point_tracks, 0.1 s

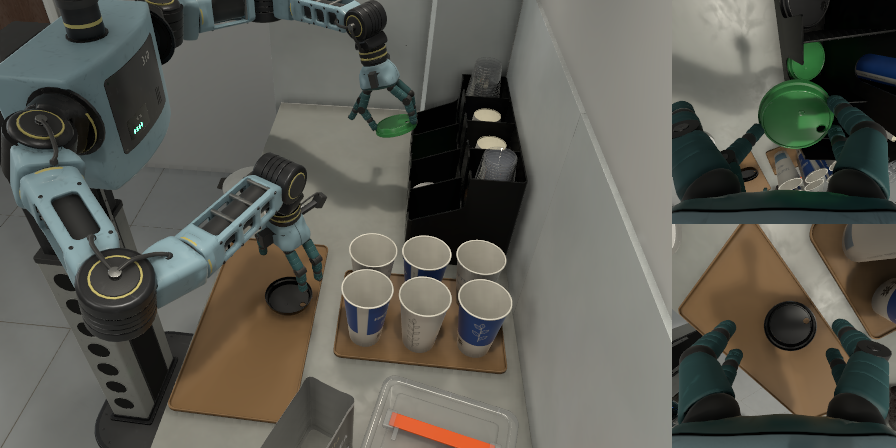R -86 71 1048, 1 65 76, 68 55 -48, 100, tips 18 -58 131, 19 58 131, -19 58 131, -19 -58 131. L 119 -237 1260, 27 83 50, 92 -6 -40, 112, tips 19 53 132, 19 -92 115, -19 -31 132, -19 61 131. Base. Camera 855, 0 -74 -67
0: (283.7, 218.9, 0.957)
1: (269.0, 242.7, 1.077)
2: (310.1, 279.9, 1.019)
3: (0.018, -0.058, 0.131)
4: (0.019, 0.058, 0.131)
5: (-0.019, 0.058, 0.131)
6: (-0.019, -0.058, 0.131)
10: (375.6, 66.7, 1.201)
11: (416.2, 114.0, 1.234)
12: (360.6, 121.7, 1.286)
13: (0.019, 0.053, 0.132)
14: (0.019, -0.092, 0.115)
15: (-0.019, -0.031, 0.132)
16: (-0.019, 0.061, 0.131)
base: (0.000, 0.000, 0.000)

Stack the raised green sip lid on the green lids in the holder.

0: (282.5, 220.9, 0.968)
1: (264.8, 253.3, 1.078)
2: (309.2, 284.8, 1.018)
10: (380.7, 68.6, 1.200)
11: (421.4, 113.6, 1.246)
12: (366.4, 119.0, 1.300)
13: (0.019, 0.047, 0.132)
15: (-0.019, -0.017, 0.130)
16: (-0.019, 0.055, 0.132)
